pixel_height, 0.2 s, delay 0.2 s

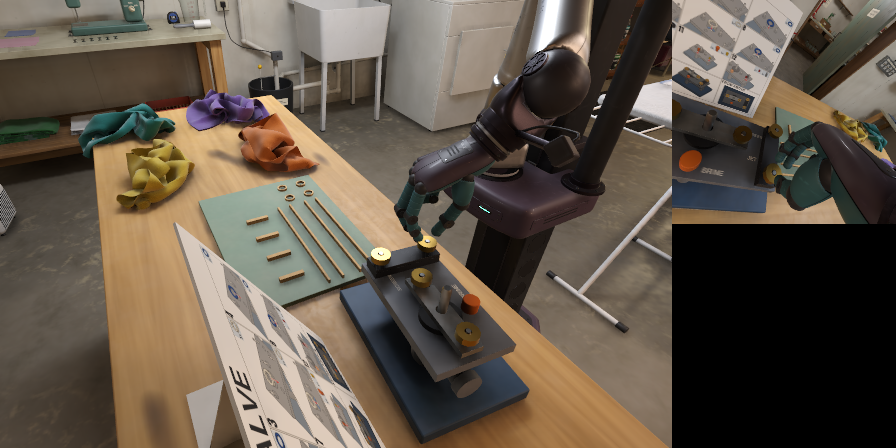R 139 351 462, -4 100 0, -100 -4 -7, 14, tips 12 35 122, 23 64 124, 6 64 124, -10 42 61, -22 40 55. Base. Camera 492, 1 59 80, 100 -1 0

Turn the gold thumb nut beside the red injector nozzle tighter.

R428223149501501500519t503488502i500507501m500507501r500499504l501500504 B500500499
